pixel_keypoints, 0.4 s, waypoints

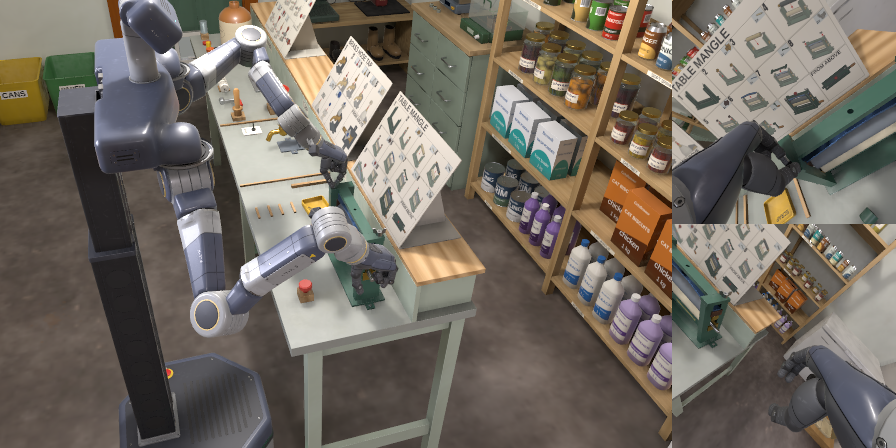R 76 132 1344, -2 79 61, 85 -31 43, 40, tips 15 20 124, 23 74 125, 6 75 125, -10 40 66, -21 39 59. L -7 -125 1808, -3 79 62, -95 16 -26, 0, tips 27 -39 122, 16 -57 125, 7 -45 62, -10 -43 56, -22 -42 50. Base. Camera 1243, 2 -79 -61

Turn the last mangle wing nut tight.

R537526500t500500500i500501500r500500500l499500500 L498382500492436499502434500t484468483i508537477m500501500r500500500l500500500 B500500500
